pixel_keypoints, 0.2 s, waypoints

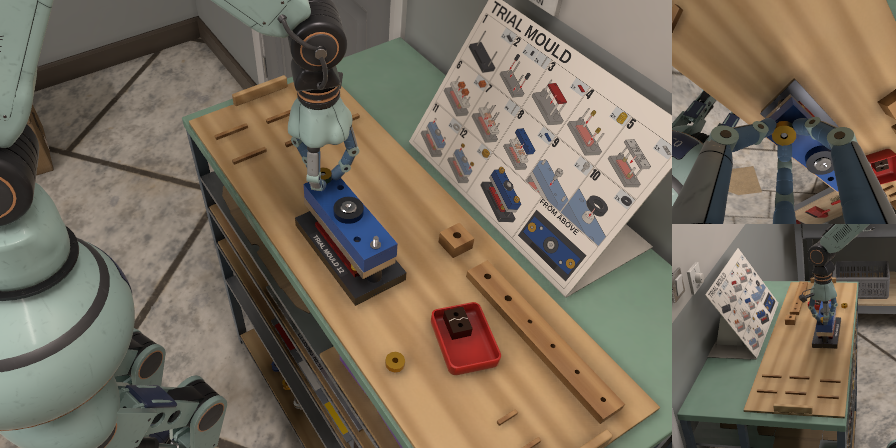R -21 -79 1029, 2 66 75, 72 51 -47, 21, tips 0 -19 147, 16 11 147, -15 10 146. Base. Camera 848, -2 -66 -75

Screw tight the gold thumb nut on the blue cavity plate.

R483334500484414499488431502t500508496i489492495m510491494 B500500500
